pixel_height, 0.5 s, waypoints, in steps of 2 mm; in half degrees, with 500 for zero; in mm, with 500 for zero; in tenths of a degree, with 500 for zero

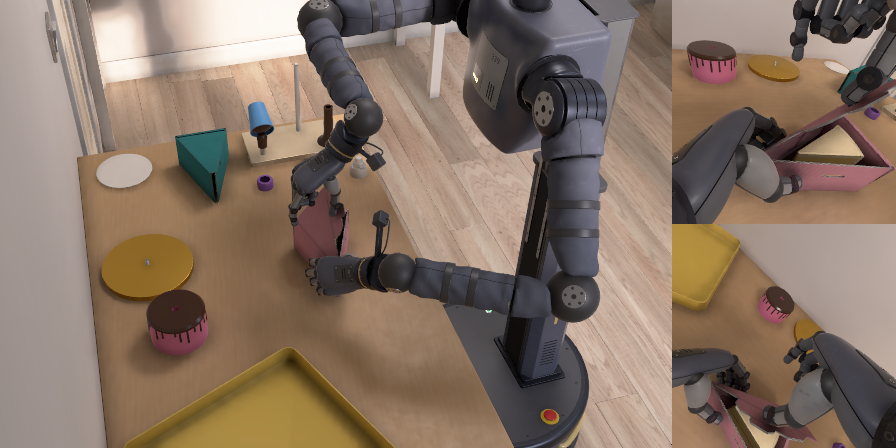R -45 1149 1318, -2 100 0, -92 -2 -39, 42, tips 15 8 125, 15 87 125, 6 44 74, -10 40 66, -21 39 59. L -15 1268 1305, -11 65 75, 99 0 14, 37, tips 15 -17 125, 21 -71 126, 4 -67 126, -12 -63 122, -28 -65 109. Base. Camera 2167, 0 66 75, 100 0 0

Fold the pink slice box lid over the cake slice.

R336222488491500520504t499496499i500500500m500500500r500500500l500501499 L329263450500500500486t501478496i499515496m500505498r499501500l500499500 B500500500
